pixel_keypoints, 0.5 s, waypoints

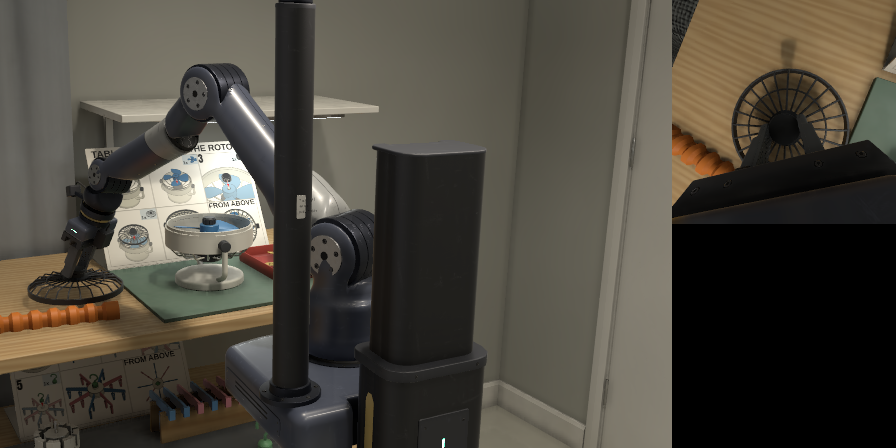R -538 91 1724, -42 84 35, 34 -21 92, 38. Base. Camera 1416, 3 -97 -24

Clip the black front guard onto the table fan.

R266410486246486500252483479 B499500500
